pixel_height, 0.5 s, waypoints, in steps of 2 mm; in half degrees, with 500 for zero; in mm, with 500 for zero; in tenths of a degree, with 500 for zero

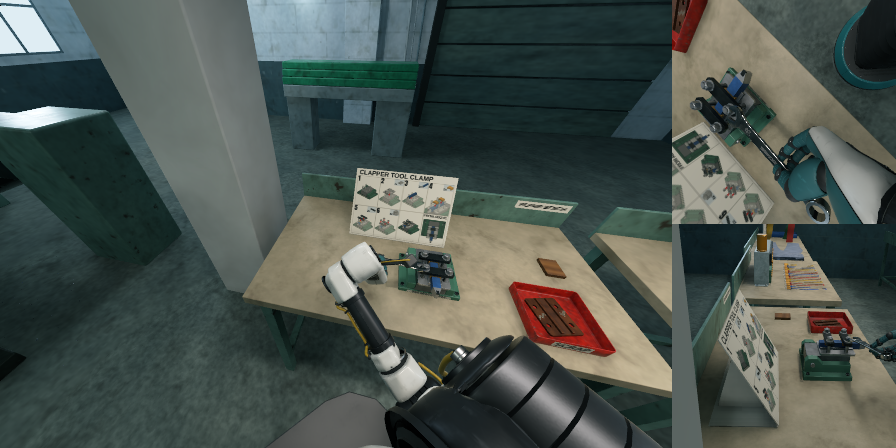R 139 539 468, 24 30 92, 19 92 -35, 0, tips 23 47 119, 23 63 125, 4 55 122, -10 40 66, -21 39 60. Base. Camera 1568, 0 65 76, 100 0 0

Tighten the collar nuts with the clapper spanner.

R381257513492499504500t497518490i498484495m501492495r500500501l500499500 B500500500
